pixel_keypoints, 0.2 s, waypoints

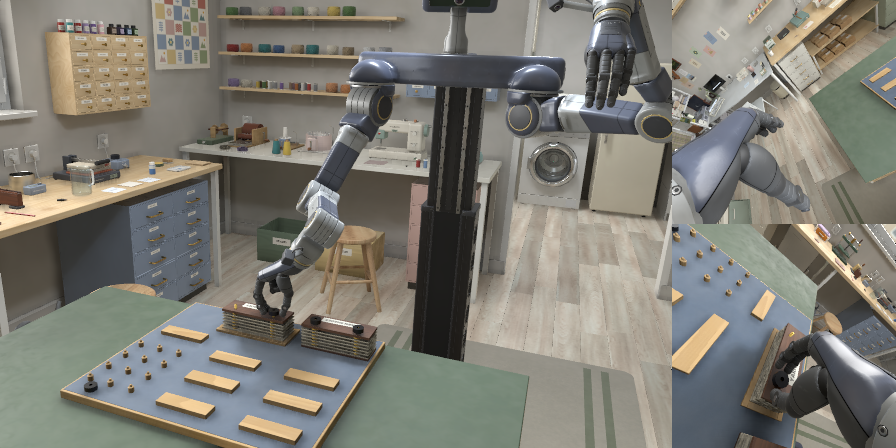R -140 194 1311, -3 96 29, -90 -15 41, 29, tips 14 25 124, 24 69 126, 7 69 125, -10 42 57, -22 41 51. L 460 -225 1037, -3 96 29, 36 -26 90, 96, tips 15 12 123, 21 -106 124, 4 -106 125, -13 -107 122, -28 -104 102. Base. Camera 1482, 3 -96 -29

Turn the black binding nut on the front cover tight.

R437552501450627505426623496t501499500i499501500m500500500r500499506l501498505 L764207500 B500500500
